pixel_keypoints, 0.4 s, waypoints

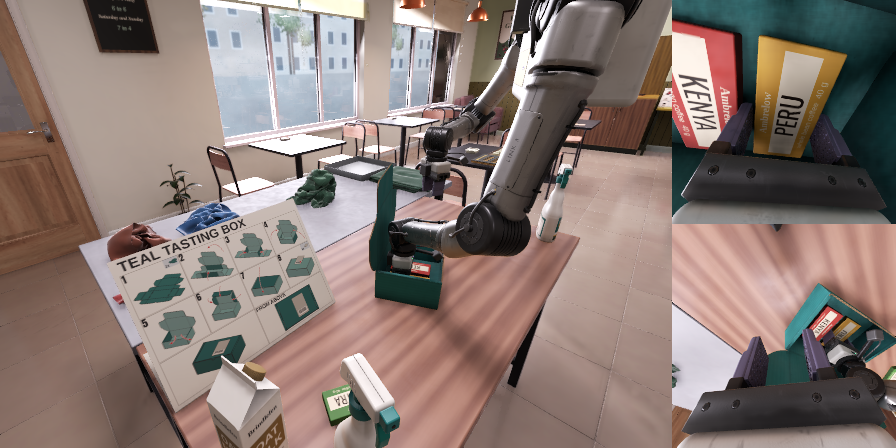R 333 -119 1069, 2 90 44, 35 40 -84, 45. L 212 176 980, 7 90 42, -34 42 -84, 71. Base. Camera 613, -3 -90 -44

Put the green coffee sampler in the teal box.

R599396500 L569491448565557449571535452 B500500500
